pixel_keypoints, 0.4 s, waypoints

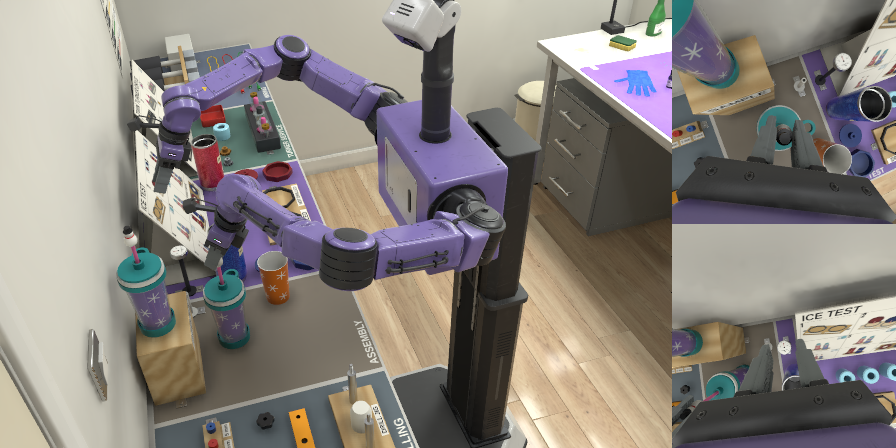R -420 -98 1582, -36 80 48, -27 -58 77, 34. L -272 76 1485, -36 66 66, 26 -61 75, 24. Base. Camera 2019, -6 -79 -62

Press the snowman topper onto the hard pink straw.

R336373500 L393504505381552499378561511 B500500500
